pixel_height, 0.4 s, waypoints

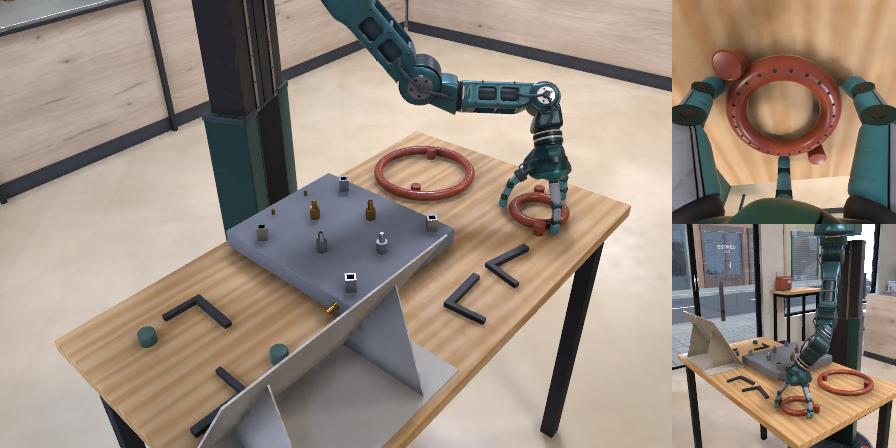R 423 791 1169, 0 100 0, -13 0 99, 145, tips 0 -81 153, 70 40 153, -70 40 153. Base. Camera 809, -3 57 82, 100 5 0

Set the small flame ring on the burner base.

R539206018500500500468t500517503i478487503m522487503 B500500500
